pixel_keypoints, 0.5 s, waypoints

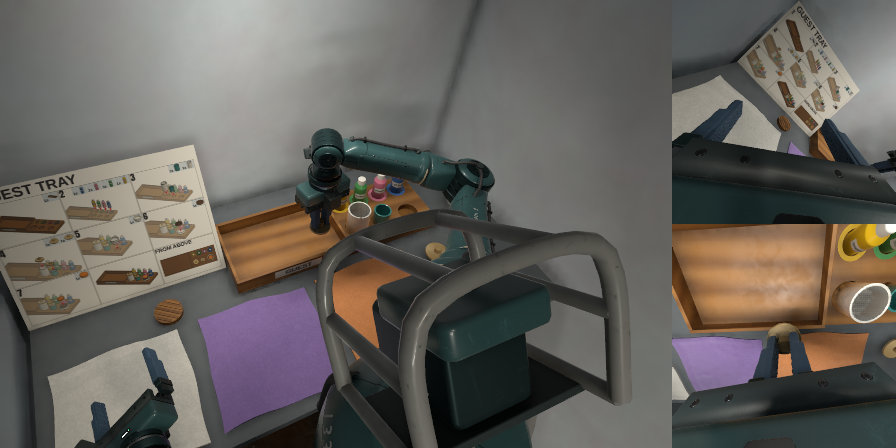R -36 -7 1020, -9 66 75, 80 -40 45, 17. L -344 258 731, -53 -49 69, 68 -73 1, 110. Base. Camera 903, 8 -66 -74

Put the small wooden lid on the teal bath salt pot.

R557393593544452588554446582 B500500500
